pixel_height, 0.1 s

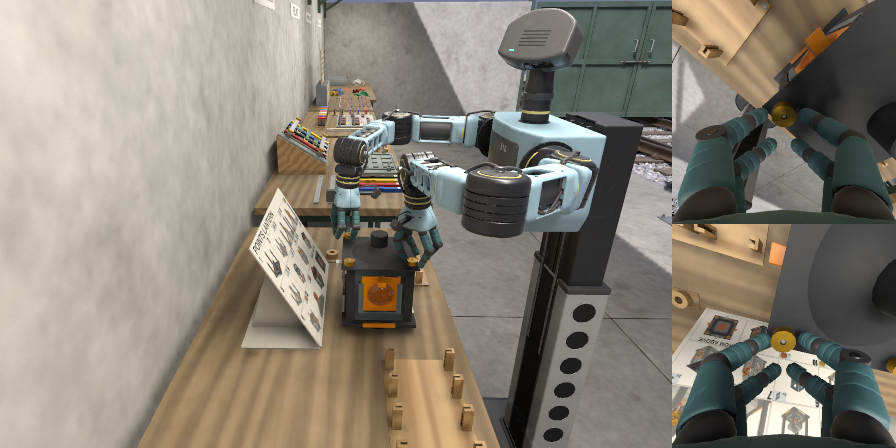R 17 479 1068, -7 100 -1, 24 1 -97, 28, tips 18 -21 131, 19 23 131, -19 10 127, -19 -11 127. L 191 478 933, 7 100 6, -70 0 71, 31, tips 18 23 131, 19 -24 131, -19 -16 129, -19 16 129. Base. Camera 676, 0 39 92, 100 0 0

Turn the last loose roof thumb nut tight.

R345234197500425500499t500499500i500499499m500510503r500491503 L411254198500425500498t500500500i500501500m500494501r500506501 B500500500
